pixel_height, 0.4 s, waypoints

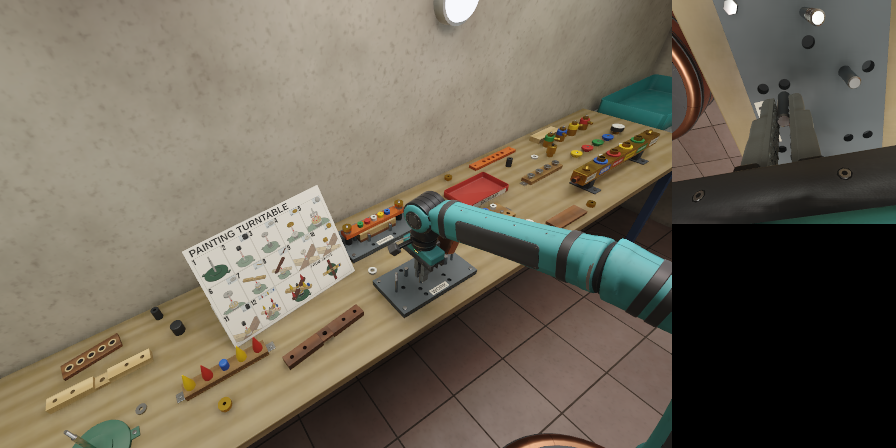R 160 760 666, 0 100 0, -51 0 86, 11. Base. Camera 840, -7 64 77, 99 11 0

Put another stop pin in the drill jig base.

R420279060500500500489 B500500500
